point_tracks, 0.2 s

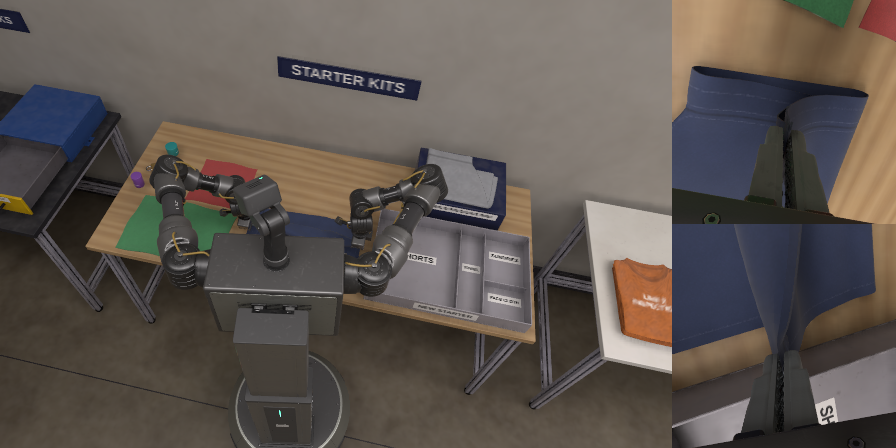R 89 68 1849, 1 36 93, 20 -91 35, 3. L -340 -10 1952, 2 27 96, 20 -94 27, 4. Base. Camera 1681, 5 -58 -81
0: (359.3, 230.0, 1.737)
1: (357.5, 243.6, 1.845)
2: (358.6, 238.0, 1.853)
10: (245.1, 211.8, 1.837)
11: (251.8, 217.7, 1.955)
12: (250.3, 223.4, 1.949)
base: (0.000, 0.000, 0.000)

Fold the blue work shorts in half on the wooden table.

0: (356.7, 238.9, 1.740)
1: (355.0, 252.4, 1.847)
2: (355.9, 247.6, 1.854)
10: (244.1, 214.4, 1.843)
11: (250.9, 220.4, 1.961)
12: (249.4, 226.1, 1.955)
base: (0.000, 0.000, 0.001)
